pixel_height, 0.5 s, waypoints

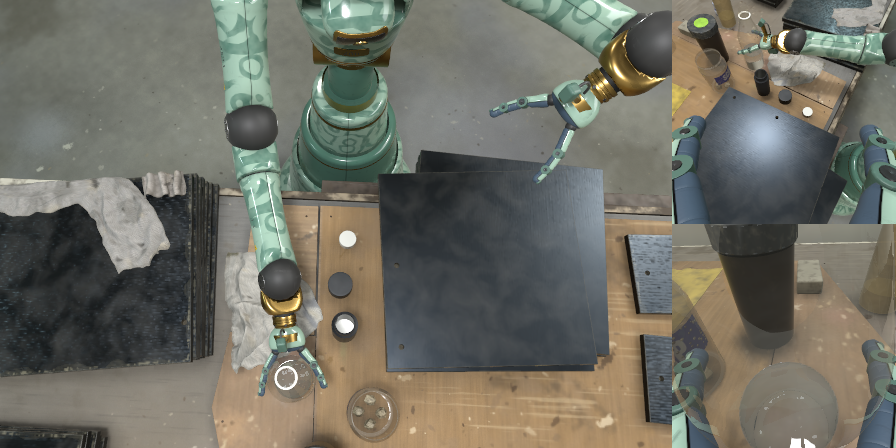R -72 872 5, 11 31 -94, -99 0 -12, 83, tips 0 -50 96, 0 49 97. L 219 580 286, -69 63 -35, -43 3 90, 83, tips 0 50 96, 0 -49 97. Camera 978, 0 95 30, 100 0 0

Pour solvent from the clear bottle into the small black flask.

R291386105500500500499t500505500i500500500 L517143398
